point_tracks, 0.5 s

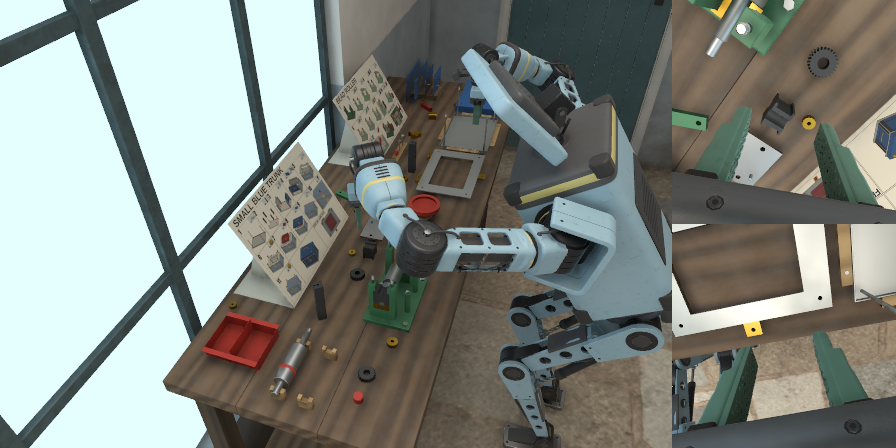R 477 -361 1809, 7 78 62, 35 -60 72, 46. L 95 -4 1468, 8 79 61, -100 10 1, 52. Base. Camera 1083, -7 -78 -62
0: (479.9, 82.5, 1.734)
1: (474.7, 120.6, 1.785)
2: (477.8, 111.7, 1.832)
10: (368.0, 185.1, 1.394)
11: (356.8, 222.7, 1.468)
12: (382.9, 220.2, 1.467)
base: (0.000, 0.000, 0.000)

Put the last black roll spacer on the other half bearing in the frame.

0: (479.7, 82.7, 1.734)
1: (474.6, 120.7, 1.785)
2: (477.6, 111.8, 1.833)
10: (367.0, 200.1, 1.489)
11: (356.6, 231.8, 1.573)
12: (380.5, 235.3, 1.553)
